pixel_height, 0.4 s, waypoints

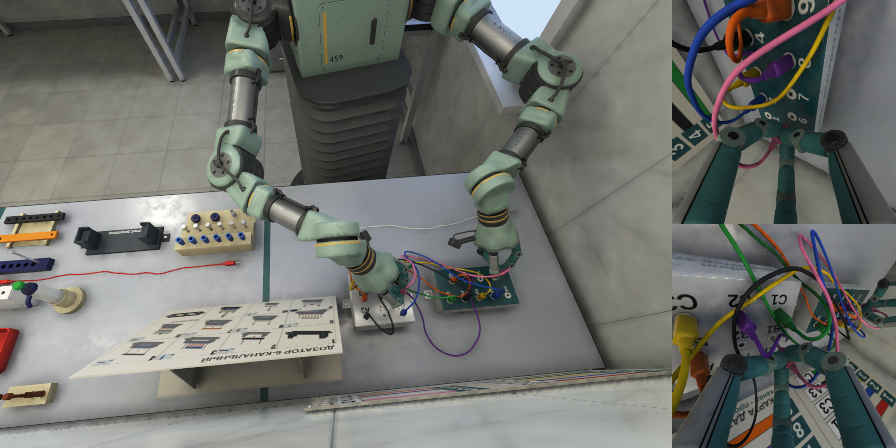R 137 664 168, 58 79 -18, 76 -61 -23, 2, tips 0 -4 141, 11 2 144, -11 3 144. L 392 697 228, 35 79 -51, -45 61 65, 1, tips 0 3 140, 12 -3 144, -10 -2 144. Base. Camera 777, 0 89 45, 100 0 0

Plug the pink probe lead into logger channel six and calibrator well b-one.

R398290114500500500508t500511493i475489482m524489483 L497270073500500500509t500490494i476511483m525510482 B500500500
